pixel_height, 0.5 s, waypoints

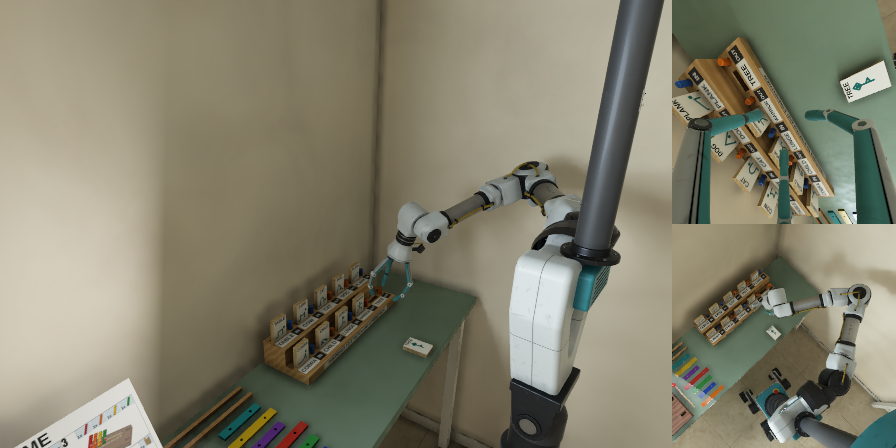R 159 695 1216, -26 95 15, -9 13 -99, 74, tips 0 -44 200, 37 21 199, -38 22 200. Base. Camera 847, 0 35 94, 100 0 0

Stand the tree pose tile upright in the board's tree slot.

R413327071462500439499t500500500i500500500m500500500 B500500500
